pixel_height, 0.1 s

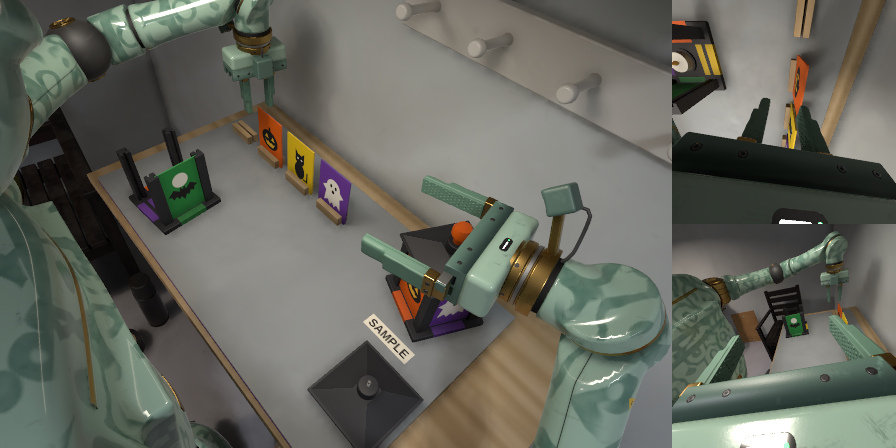R 95 341 310, -78 10 62, 62 3 78, 110. L -130 517 766, 0 100 -2, 84 1 54, 36. Base. Camera 695, 4 76 65, 100 -6 0

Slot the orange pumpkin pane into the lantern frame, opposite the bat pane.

R404214353 L265103165501486500500 B500500500
